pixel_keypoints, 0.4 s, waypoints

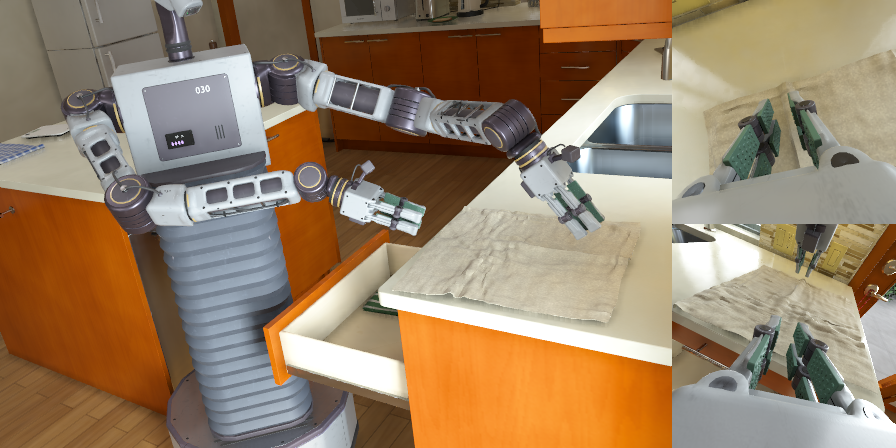R 160 -11 1405, 92 34 -19, -33 42 -84, 20. L 465 -4 1251, 63 78 0, -50 41 -76, 23. Camera 1546, -14 -91 -39

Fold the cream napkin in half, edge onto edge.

R528461498583486498579497498 L716429484757508483761496481
